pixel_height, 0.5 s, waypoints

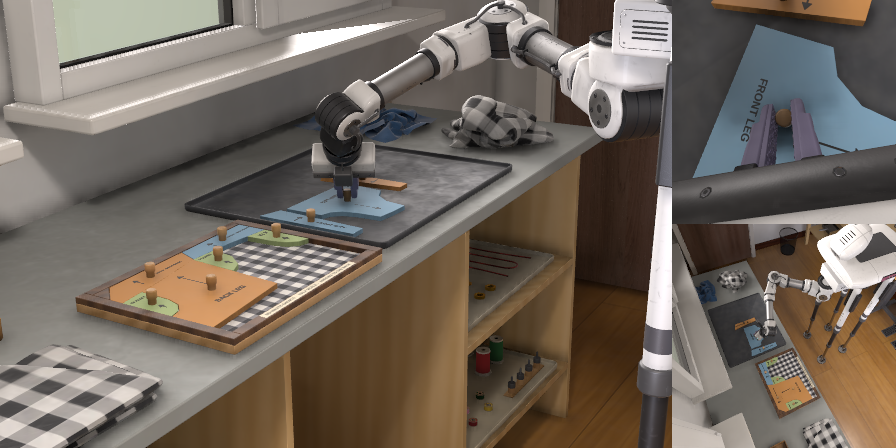R 5 636 1989, 5 79 61, 100 -1 -7, 15. Base. Camera 670, -1 33 94, 100 3 0

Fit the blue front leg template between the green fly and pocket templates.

R344167081500492500485
